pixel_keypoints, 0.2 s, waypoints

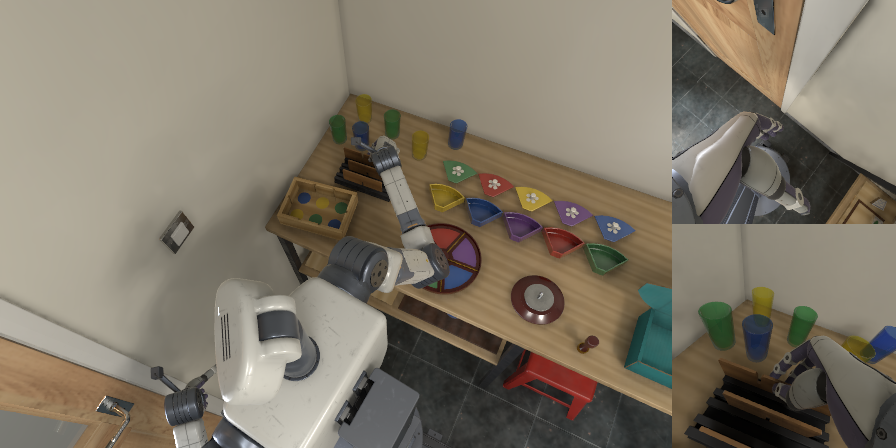R 119 -219 1624, -28 27 92, 43 -82 37, 0, tips 16 38 124, 28 51 125, 1 52 124, -10 40 59, -19 35 60. L -342 411 1336, 35 -28 89, 59 -67 -45, 96, tips 15 12 123, 21 -106 124, 4 -106 125, -13 -107 122, -28 -104 102. Base. Camera 1430, -10 -45 -89

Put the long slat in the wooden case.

R549365479533394480537384482t503531485i491485493m504488493r500500500l501500500 L344768500 B500500500
